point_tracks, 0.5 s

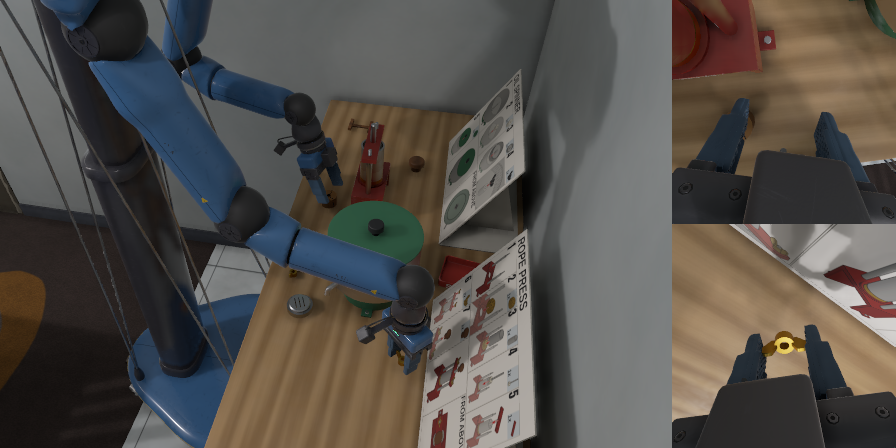R 132 266 1177, 0 71 71, 56 58 -59, 39. L -16 -85 1465, 30 78 55, -47 63 -62, 64. Base. Camera 1083, 0 -70 -71
0: (406.6, 321.4, 1.092)
1: (392.5, 346.7, 1.194)
2: (411.1, 368.0, 1.160)
10: (312.9, 147.3, 1.399)
11: (320.5, 198.8, 1.439)
12: (336.6, 178.8, 1.491)
base: (0.000, 0.000, 0.000)

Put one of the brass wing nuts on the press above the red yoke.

0: (438.4, 256.3, 1.099)
1: (426.8, 294.0, 1.189)
2: (435.6, 299.0, 1.180)
10: (312.9, 147.2, 1.399)
11: (320.5, 198.7, 1.440)
12: (336.6, 178.7, 1.492)
